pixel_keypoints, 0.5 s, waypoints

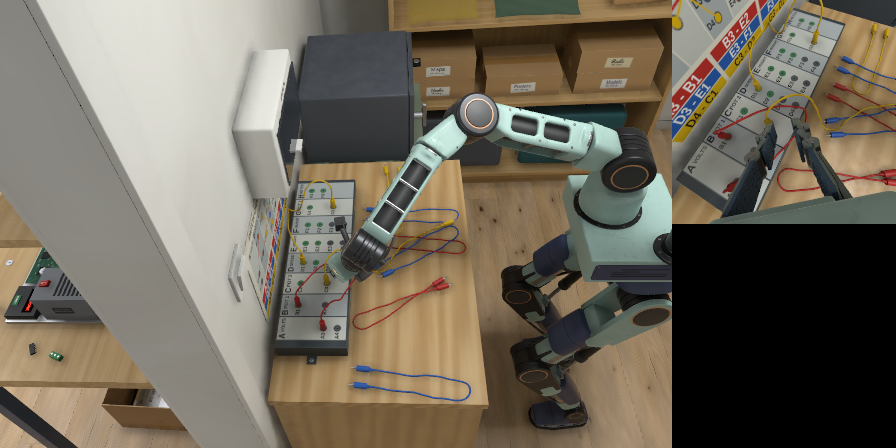R 14 104 1383, -15 19 97, 79 -57 23, 28. Base. Camera 2005, -10 -65 -75

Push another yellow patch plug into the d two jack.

R536520542539543541546517535 B500500500
